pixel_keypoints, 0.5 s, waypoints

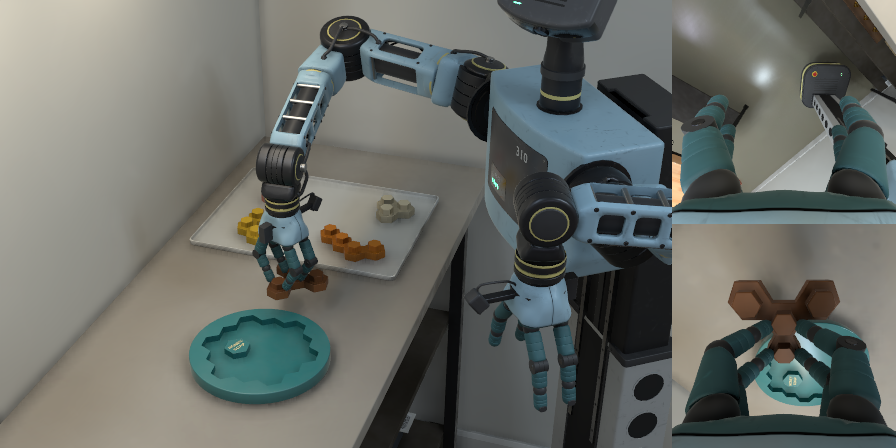R -89 89 1975, 2 85 52, 75 34 -57, 21, tips 18 -19 130, 19 19 130, -19 20 131, -19 -19 131. L 240 173 1379, 2 86 51, -29 -48 82, 112, tips 19 66 131, 19 -66 131, -19 -66 131, -19 66 131. Base. Camera 1174, -1 -86 -51

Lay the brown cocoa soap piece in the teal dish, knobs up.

R435553444433639443444648447t500507498i500488496m500487496r500513496 L700588500670664500716757500 B500500500
